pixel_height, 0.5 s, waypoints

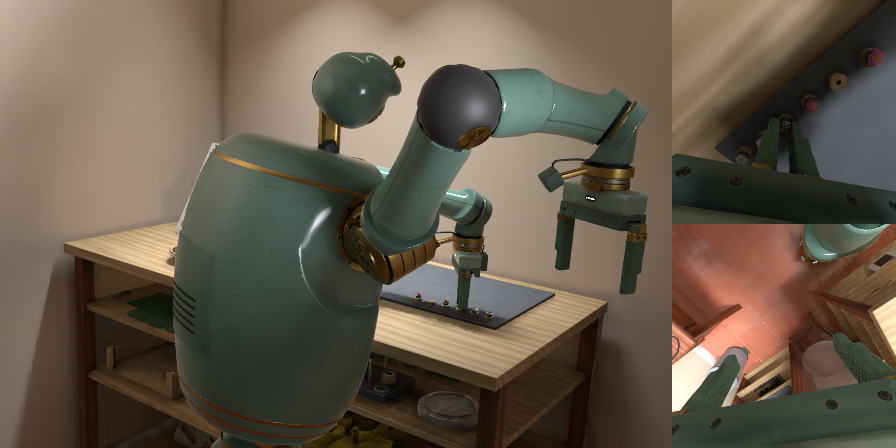R 373 287 1037, 0 100 0, -47 0 88, 110. L 304 532 1630, -1 100 0, 2 0 100, 12. Base. Camera 565, 1 22 98, 100 -5 0

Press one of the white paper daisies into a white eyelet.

R593271278500500500500 L444266103499500500488 B500500500
